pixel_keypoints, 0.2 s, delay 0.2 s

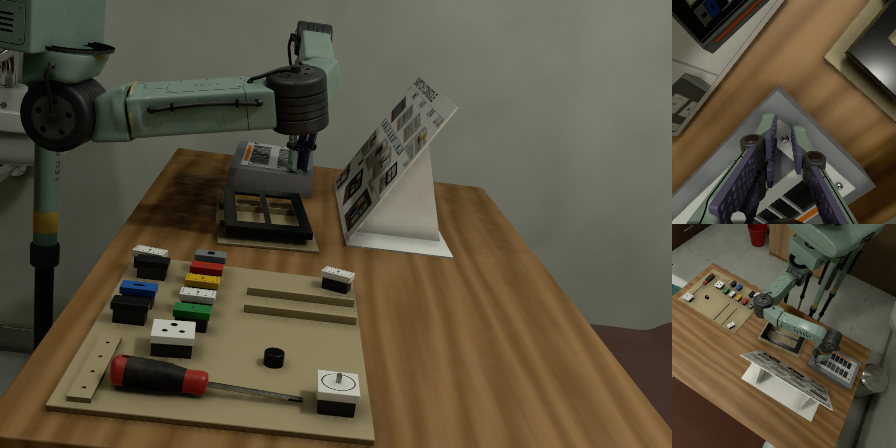R -79 -128 1692, -14 94 30, -69 12 -71, 15. Base. Camera 454, 14 -95 -29

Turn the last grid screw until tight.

R469319503461402505463408501 B500500500
